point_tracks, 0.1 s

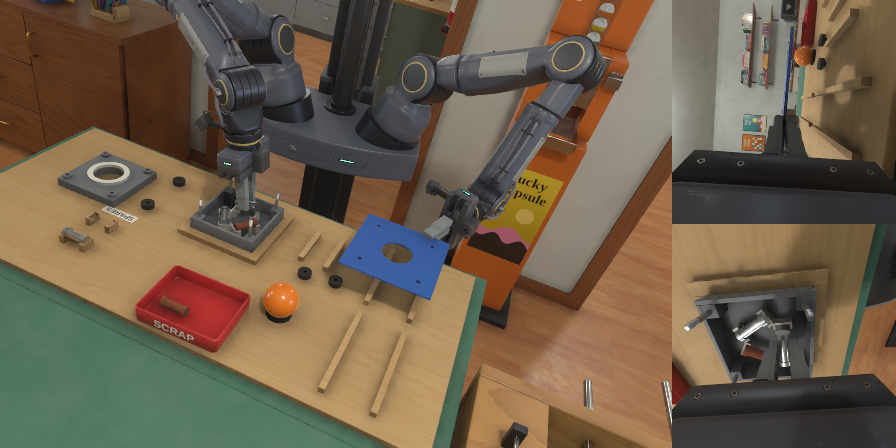R -173 -44 981, -5 83 55, 36 -50 79, 12. L 172 23 934, -65 35 -67, -18 79 59, 4. Base. Camera 634, 18 -79 -59
0: (242.7, 143.5, 0.915)
1: (241.4, 204.2, 0.969)
2: (249.8, 196.4, 0.994)
10: (459.6, 213.4, 1.015)
11: (426.2, 240.4, 0.941)
12: (429.9, 230.5, 0.927)
base: (0.000, 0.000, 0.000)

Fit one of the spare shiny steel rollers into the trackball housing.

0: (242.1, 146.9, 0.920)
1: (242.3, 205.6, 0.978)
2: (247.6, 200.7, 0.995)
10: (459.7, 213.5, 1.015)
11: (426.5, 239.6, 0.940)
12: (429.7, 231.2, 0.928)
